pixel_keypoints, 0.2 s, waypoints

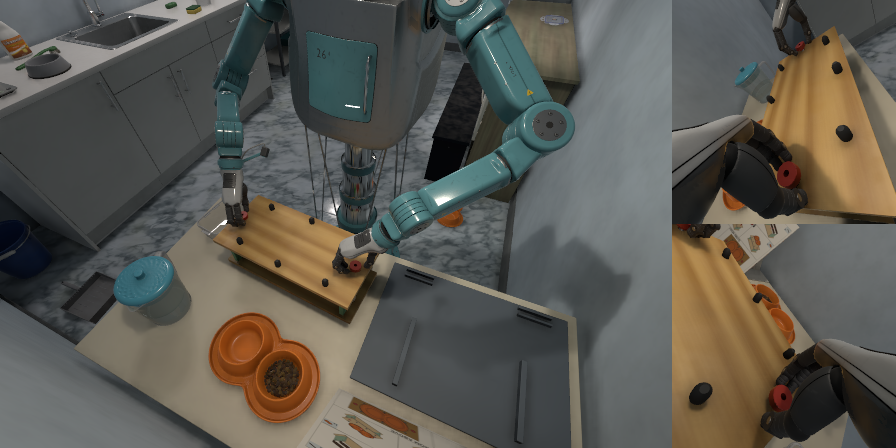R -265 -25 879, 3 64 77, -9 77 -63, 35, tips 15 22 124, 21 72 125, 4 71 125. L 49 101 755, 5 63 77, 100 -9 1, 36, tips 15 -21 124, 21 -73 125, 4 -71 125. Base. Camera 787, -3 -65 -76

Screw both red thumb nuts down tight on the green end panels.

R394439499406474501407497496t500500499i500501500m500500500 L518516500527553508510565493t500499500i500501500m500500500 B500501500
